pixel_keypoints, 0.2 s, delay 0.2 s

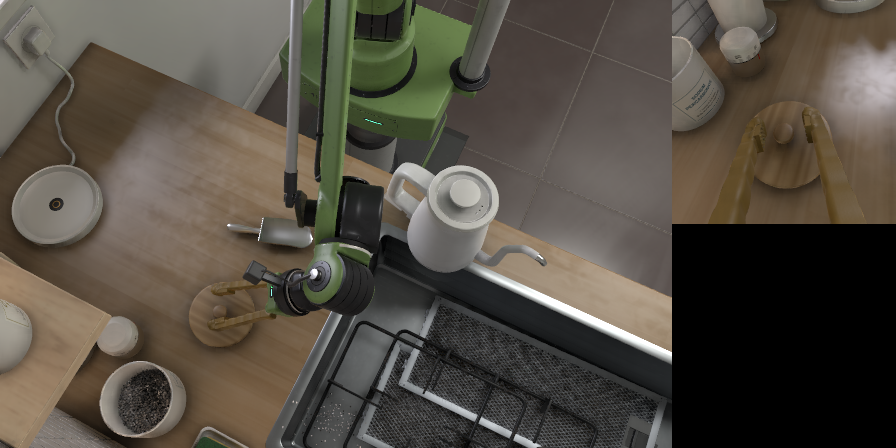R -190 137 969, -76 21 61, 3 -93 36, 41. Camera 1004, -1 -35 -94

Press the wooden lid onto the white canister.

R431613521380651521383602518
